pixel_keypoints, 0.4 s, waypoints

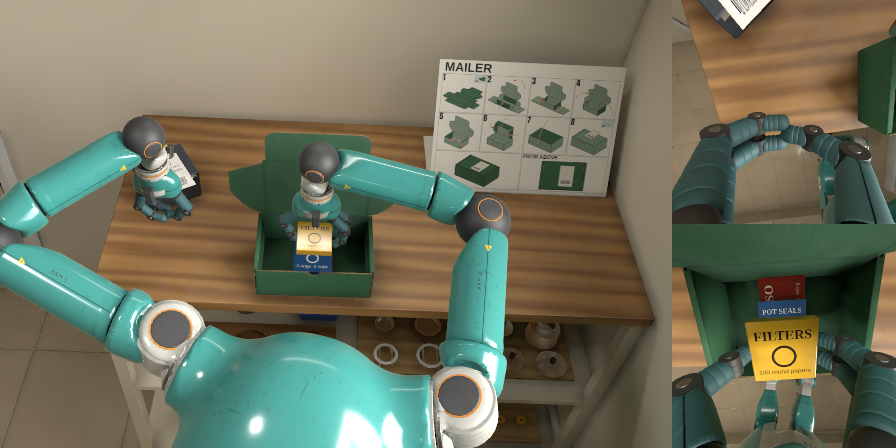R -43 26 1479, -5 56 82, 100 4 4, 64, tips 0 -41 140, 12 40 143, -12 40 143. L -331 -15 1460, -1 57 82, 97 19 -12, 0, tips 0 6 129, 12 -3 130, -12 -3 130. Base. Camera 1234, 4 -67 -74

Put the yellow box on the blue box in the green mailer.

R480468515461519514495521513t500519497i500485497m500486497 L321431500t500499499i500501500m500501499 B500500500
